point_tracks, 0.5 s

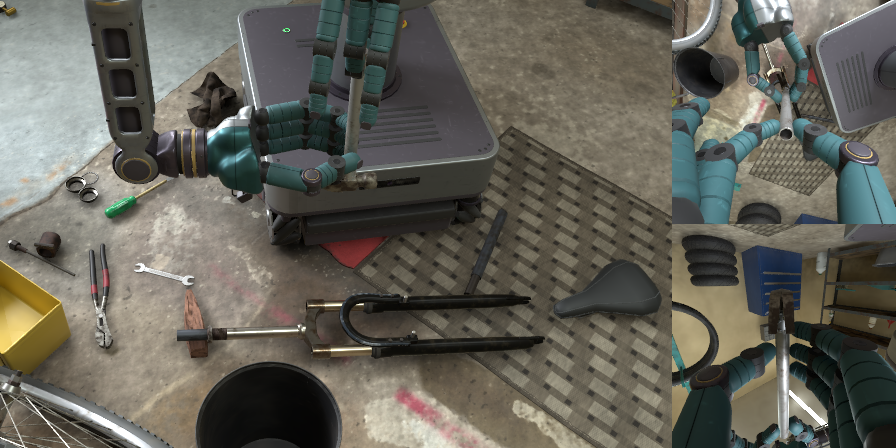R 13 -128 1268, 99 -3 12, -10 -77 63, 20, tips 0 -27 232, 37 22 235, 0 21 235, -37 21 235. L 37 -254 1110, -7 65 76, 22 -73 64, 15, tips 0 27 232, 37 -124 232, 0 -17 234, -37 -124 232. Camera 1402, 7 -64 -76
0: (273.2, 150.8, 1.254)
1: (343.9, 157.4, 1.256)
2: (341.4, 141.2, 1.281)
3: (0.000, -0.027, 0.232)
4: (0.037, 0.022, 0.235)
5: (0.000, 0.021, 0.235)
6: (-0.037, 0.021, 0.235)
10: (367.3, -15.5, 1.019)
11: (361.7, 48.5, 1.122)
12: (357.1, 62.2, 1.099)
13: (0.000, 0.027, 0.232)
14: (0.037, -0.124, 0.232)
15: (0.000, -0.017, 0.234)
16: (-0.037, -0.124, 0.232)

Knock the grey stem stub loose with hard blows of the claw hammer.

0: (273.2, 150.8, 1.254)
1: (343.4, 153.8, 1.261)
2: (342.0, 144.8, 1.275)
3: (0.000, -0.020, 0.230)
4: (0.037, 0.018, 0.233)
5: (0.000, 0.018, 0.234)
6: (-0.037, 0.018, 0.234)
10: (367.4, -16.8, 1.018)
11: (360.8, 50.1, 1.115)
12: (358.1, 58.2, 1.102)
13: (0.000, 0.008, 0.224)
15: (0.000, 0.010, 0.221)
